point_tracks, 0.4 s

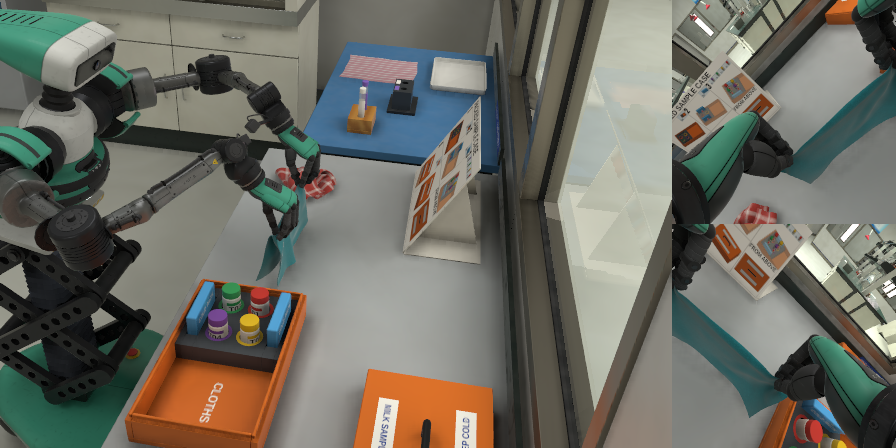R -121 11 1528, -4 83 55, 100 4 1, 0, tips 14 37 125, 19 49 125, 3 48 126, -13 47 122, -28 49 109. L -83 -102 1697, -4 84 55, -93 -22 28, 0, tips 13 -38 125, 19 -49 125, 4 -49 125, -13 -47 122, -28 -49 109. Base. Camera 1014, 4 -83 -55
0: (279.6, 180.7, 1.462)
1: (275.1, 228.0, 1.528)
2: (284.2, 228.3, 1.528)
3: (0.014, 0.037, 0.125)
4: (0.019, 0.049, 0.125)
5: (0.003, 0.048, 0.126)
6: (-0.013, 0.047, 0.122)
7: (-0.028, 0.049, 0.109)
10: (301.3, 136.5, 1.631)
11: (296.9, 180.2, 1.699)
12: (304.5, 181.9, 1.694)
13: (0.013, -0.038, 0.125)
14: (0.019, -0.049, 0.125)
15: (0.004, -0.049, 0.125)
16: (-0.013, -0.047, 0.122)
17: (-0.028, -0.049, 0.109)
base: (0.000, 0.000, 0.000)

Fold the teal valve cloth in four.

0: (263.9, 192.2, 1.485)
1: (260.2, 238.3, 1.550)
2: (269.1, 238.7, 1.551)
3: (0.017, 0.059, 0.117)
4: (0.019, 0.037, 0.120)
5: (0.004, 0.042, 0.122)
10: (287.6, 147.2, 1.653)
11: (283.9, 189.9, 1.722)
12: (291.3, 191.6, 1.716)
13: (0.017, -0.059, 0.117)
14: (0.019, -0.037, 0.120)
15: (0.004, -0.046, 0.124)
